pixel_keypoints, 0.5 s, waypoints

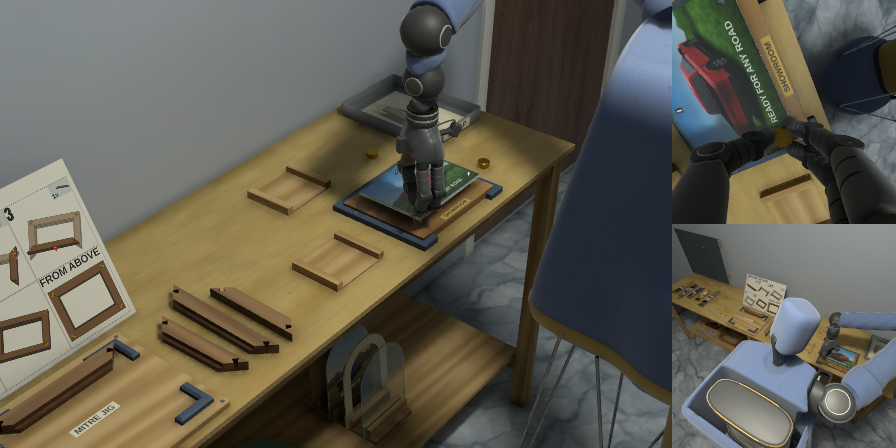R 161 -44 2175, 1 82 57, 39 52 -76, 13, tips 0 -23 176, 15 13 178, -15 14 178. Base. Camera 1253, 0 -83 -56

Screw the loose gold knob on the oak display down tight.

R583385500583461497579468503t500513495i500488495m500489496 B500500500
